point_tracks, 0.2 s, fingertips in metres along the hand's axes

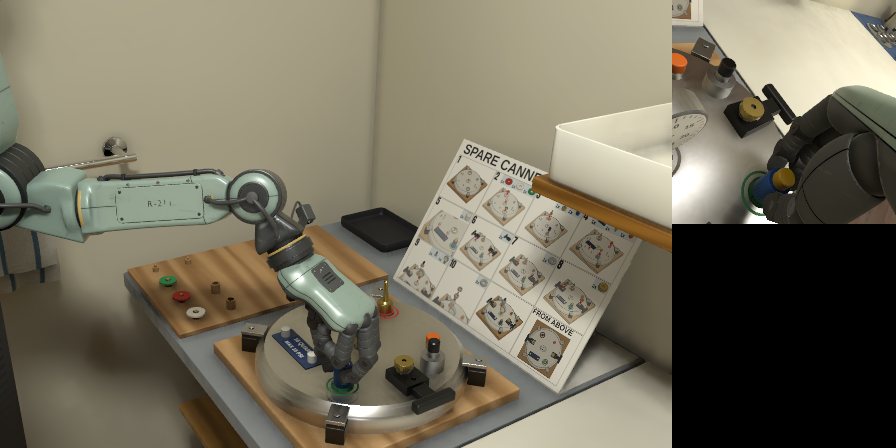R 7 195 1038, -2 91 41, 85 23 -47, 15, tips 19 39 148, 31 76 150, 8 70 149, -13 50 70. Base. Camera 696, 3 -91 -41
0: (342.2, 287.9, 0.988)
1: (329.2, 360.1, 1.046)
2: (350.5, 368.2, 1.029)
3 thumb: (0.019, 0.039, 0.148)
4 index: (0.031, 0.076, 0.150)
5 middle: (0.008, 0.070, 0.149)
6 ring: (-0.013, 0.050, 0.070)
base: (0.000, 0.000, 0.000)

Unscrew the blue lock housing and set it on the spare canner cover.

0: (342.9, 287.9, 0.989)
1: (333.5, 362.5, 1.041)
2: (347.5, 365.5, 1.035)
3 thumb: (0.021, 0.062, 0.140)
4 index: (0.029, 0.063, 0.146)
5 middle: (0.008, 0.060, 0.145)
6 ring: (-0.013, 0.050, 0.068)
